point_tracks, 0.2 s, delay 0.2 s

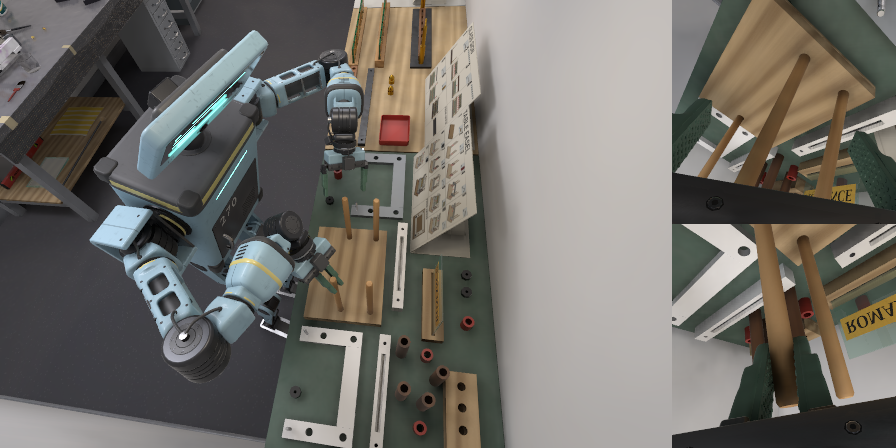R -2 156 909, 58 71 41, 61 -71 36, 17. L 27 -106 1085, 2 88 48, 95 -16 27, 110. Base. Camera 1084, -9 -52 -85
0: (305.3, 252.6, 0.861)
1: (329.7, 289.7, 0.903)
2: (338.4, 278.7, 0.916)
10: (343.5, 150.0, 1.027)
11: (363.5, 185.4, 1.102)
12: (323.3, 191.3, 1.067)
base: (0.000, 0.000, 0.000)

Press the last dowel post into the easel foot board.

0: (305.9, 254.1, 0.868)
1: (332.1, 288.4, 0.913)
2: (336.8, 282.4, 0.920)
10: (343.6, 150.0, 1.026)
11: (363.5, 185.4, 1.102)
12: (323.3, 191.4, 1.067)
